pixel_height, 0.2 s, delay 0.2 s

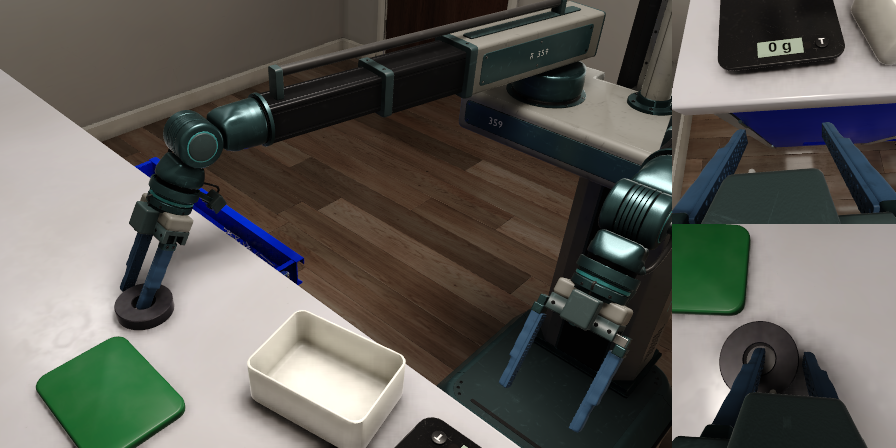R -286 617 677, -39 86 -34, -65 0 76, 40. L 242 605 481, -41 81 -43, -72 1 70, 80. Camera 634, 0 59 81, 100 0 0

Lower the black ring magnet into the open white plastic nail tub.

R135291017500500500460 L542397029500500500500
